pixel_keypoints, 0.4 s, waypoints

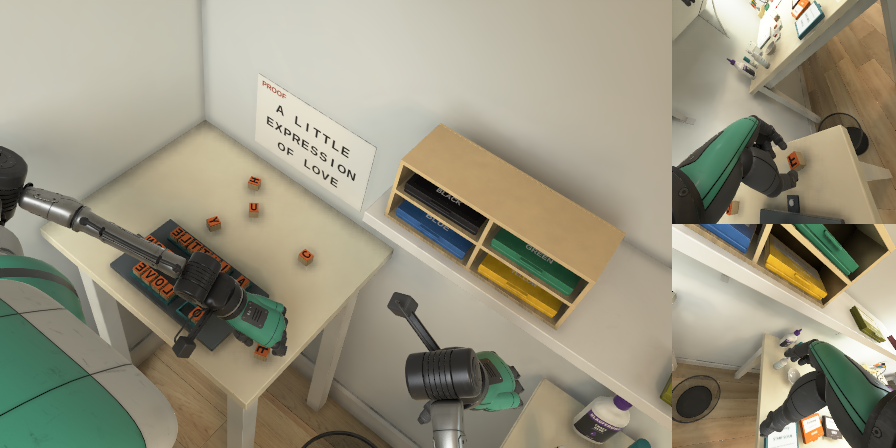R 169 235 858, -13 62 77, 87 -30 39, 96, tips 15 -12 123, 21 106 124, 4 106 125, -13 107 122, -28 104 102. L -130 216 1123, -7 46 89, -95 -31 8, 21, tips 15 -22 124, 15 -72 125, 6 -43 74, -10 -40 66, -22 -39 60. Base. Camera 1060, 13 -62 -77

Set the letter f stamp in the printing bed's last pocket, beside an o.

R652698500 L424651504416678504435688504t500496500i500504500m500500499r500500500l500500500 B499500500
